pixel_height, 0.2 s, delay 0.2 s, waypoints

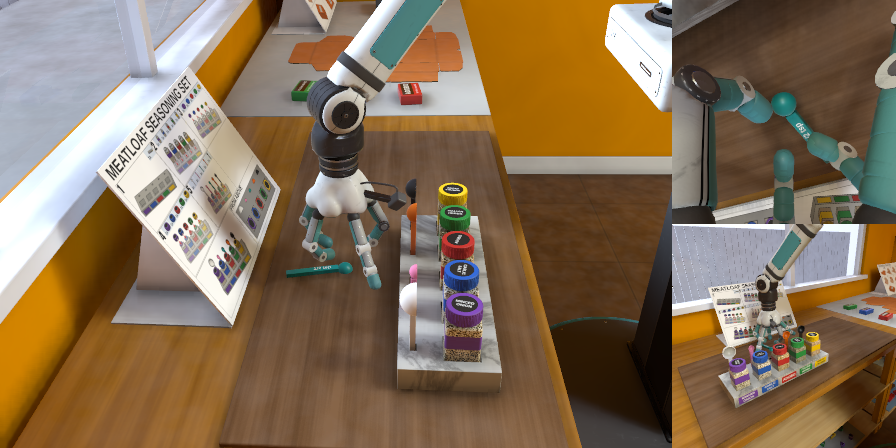R -16 613 897, 0 100 0, -99 0 -11, 40, tips 0 -28 132, 110 -35 132, 16 22 132, -16 22 133, -111 -36 131. Base. Camera 660, -2 53 85, 100 4 0

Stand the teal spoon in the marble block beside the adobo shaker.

R341251047500500500501t500500500i503499497m500500500r500500500l498499498 B500500500
